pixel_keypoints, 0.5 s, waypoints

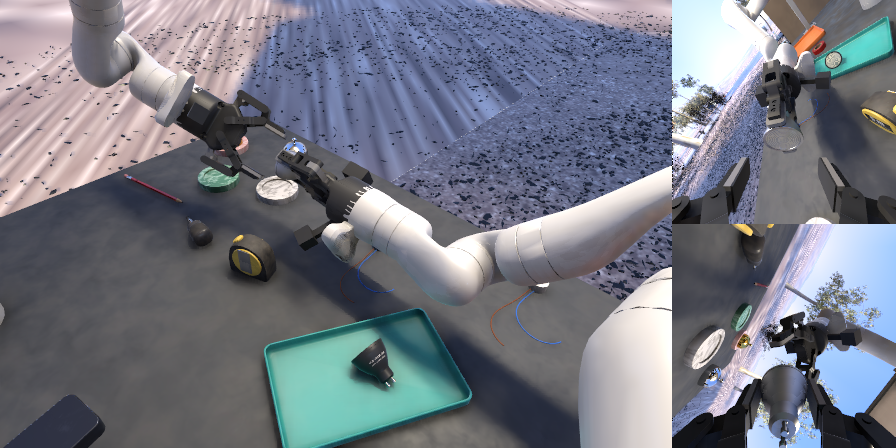R -66 -88 689, -73 -48 49, -30 -43 -85, 48. L -119 -121 715, 86 51 1, -51 85 8, 70. Camera 516, 2 -77 -64

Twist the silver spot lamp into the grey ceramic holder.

R513468500465432494452402506 L376342486425429486449366487
